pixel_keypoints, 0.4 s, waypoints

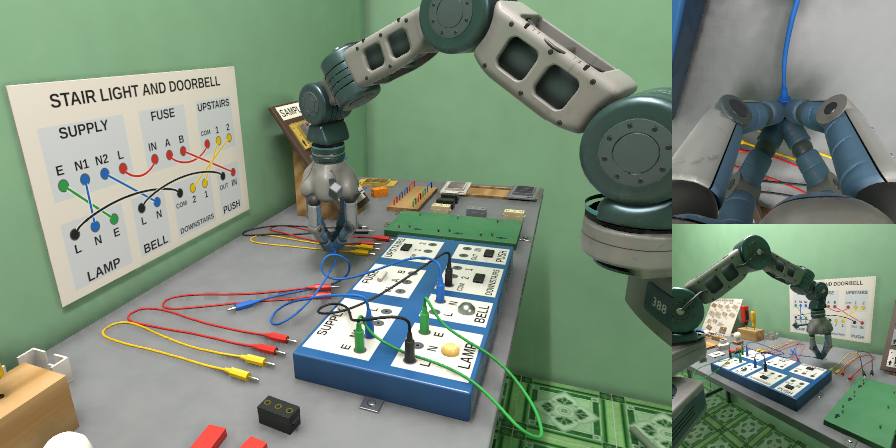R -6 29 954, 4 91 42, -78 -23 58, 1, tips 0 -12 159, 13 0 159, 0 8 157, -9 0 157. Base. Camera 396, -5 -94 -33

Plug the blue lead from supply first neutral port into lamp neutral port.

R491394491497489481491487479t500523485i466500477m500472480r529500479 B500500500
